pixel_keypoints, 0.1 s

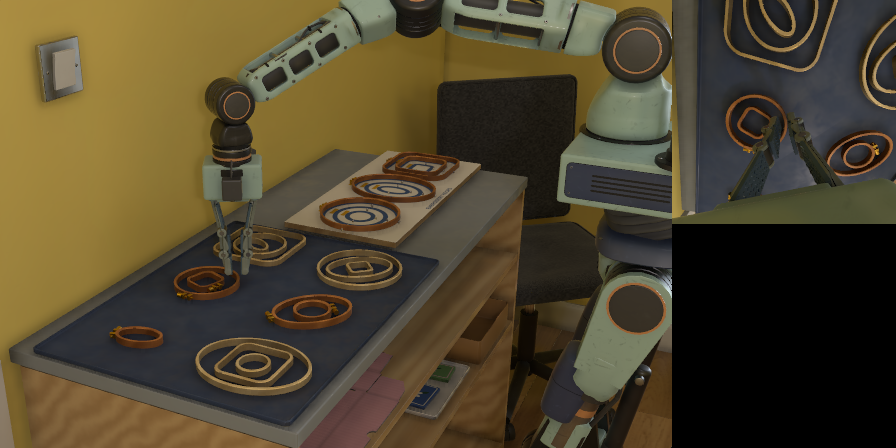R -170 64 1553, 0 93 37, 100 -2 6, 14. Base. Camera 693, 0 -93 -38

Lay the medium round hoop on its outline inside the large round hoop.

R398462502 B500500500
